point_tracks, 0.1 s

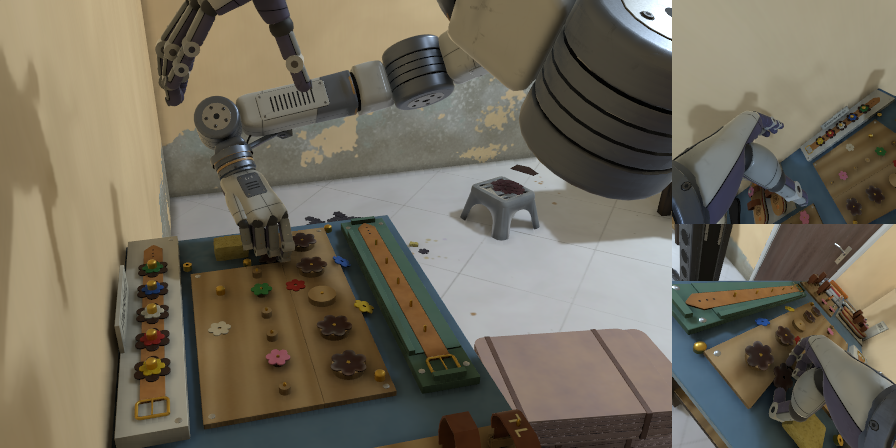R -98 52 1054, 7 91 42, 54 32 -78, 23, tips 17 20 107, 17 73 108, 7 44 74, -10 40 66, -22 40 59. L -90 -133 640, 1 88 48, 99 -8 12, 96, tips 15 12 123, 21 -106 124, 4 -106 125, -13 -107 122, -28 -104 102. Base. Camera 546, -1 -88 -48
0: (263.0, 184.3, 1.004)
1: (265.2, 251.7, 1.070)
2: (278.3, 261.5, 1.037)
3: (0.017, 0.020, 0.107)
4: (0.017, 0.073, 0.108)
5: (0.007, 0.044, 0.074)
6: (-0.010, 0.040, 0.066)
7: (-0.022, 0.040, 0.059)
10: (227.7, -55.2, 0.582)
11: (300.7, 78.5, 0.647)
12: (176.4, 85.4, 0.633)
13: (0.015, 0.012, 0.123)
14: (0.021, -0.106, 0.124)
15: (0.004, -0.106, 0.125)
16: (-0.013, -0.107, 0.122)
17: (-0.028, -0.104, 0.102)
base: (0.000, 0.000, 0.000)

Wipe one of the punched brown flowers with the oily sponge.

0: (262.9, 184.8, 1.004)
1: (267.2, 253.7, 1.065)
2: (275.8, 260.2, 1.043)
3: (0.017, 0.023, 0.106)
4: (0.018, 0.069, 0.106)
5: (0.007, 0.044, 0.071)
6: (-0.010, 0.040, 0.063)
7: (-0.021, 0.040, 0.057)
10: (227.3, -55.0, 0.582)
11: (300.4, 78.6, 0.647)
12: (176.1, 85.6, 0.633)
